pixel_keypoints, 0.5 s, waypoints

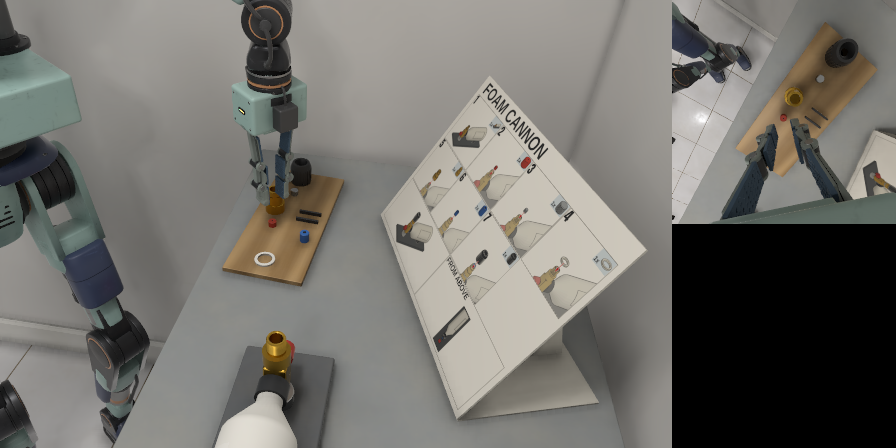R -104 -59 933, -5 78 62, 79 -35 51, 24. Camera 620, 4 -79 -61

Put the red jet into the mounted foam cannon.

R434392538425490535447477534
